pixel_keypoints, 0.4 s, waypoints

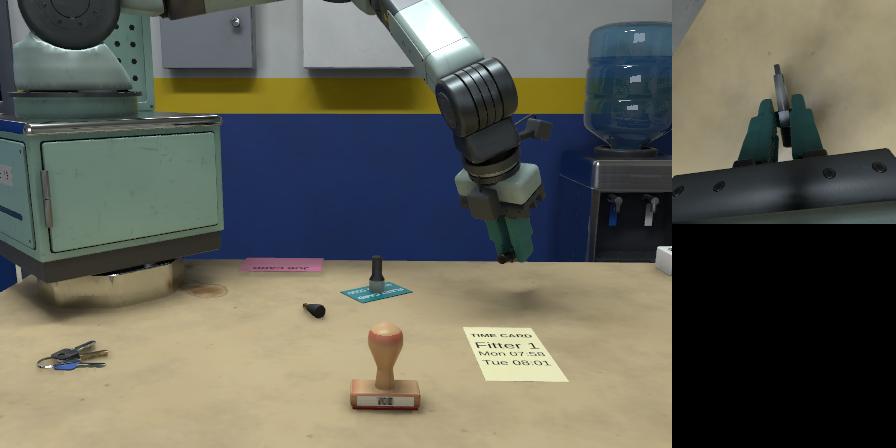R 237 31 851, 34 79 51, 69 16 -71, 18. Camera 282, 0 -98 -21

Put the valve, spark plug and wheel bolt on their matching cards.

R638426438668546418681555415
